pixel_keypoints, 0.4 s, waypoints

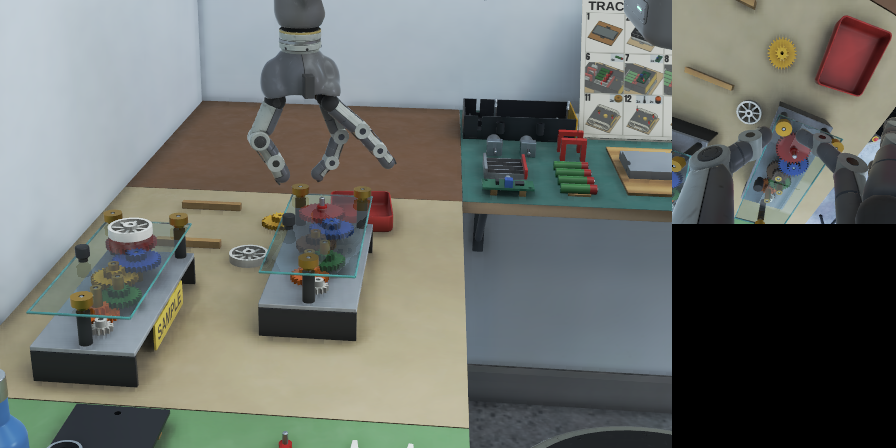R -52 -83 1457, -1 93 38, 97 -8 22, 31, tips 0 -28 175, 30 125 157, 0 26 178, -30 124 157. Base. Camera 603, 1 -93 -37

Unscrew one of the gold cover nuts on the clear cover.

R464315505453433506475431503t500505499i500497502m500493499r500499501 B500500500
